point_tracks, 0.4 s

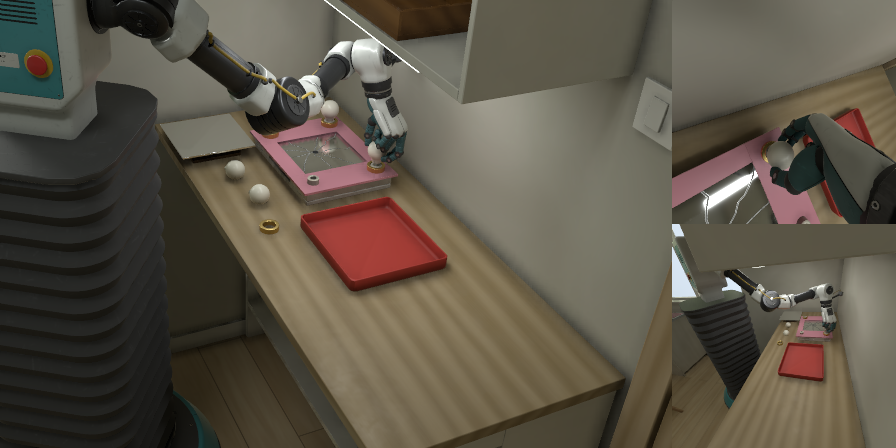R 93 -172 1965, -38 65 65, 77 61 -17, 36, tips 16 24 123, 24 75 125, 6 74 125, -10 40 63, -22 39 57. Base. Camera 1033, 6 -83 -55
0: (398.8, 107.8, 1.887)
1: (366.5, 139.7, 1.970)
2: (385.9, 154.5, 1.961)
3: (0.016, 0.024, 0.123)
4: (0.024, 0.075, 0.125)
5: (0.006, 0.074, 0.125)
6: (-0.010, 0.040, 0.063)
7: (-0.022, 0.039, 0.057)
base: (0.000, 0.000, 0.000)

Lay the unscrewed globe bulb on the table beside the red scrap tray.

0: (399.4, 99.5, 1.920)
1: (369.6, 144.9, 1.954)
2: (383.9, 148.5, 1.975)
3: (0.017, 0.042, 0.119)
4: (0.023, 0.062, 0.123)
5: (0.006, 0.060, 0.122)
6: (-0.010, 0.040, 0.059)
7: (-0.021, 0.041, 0.054)
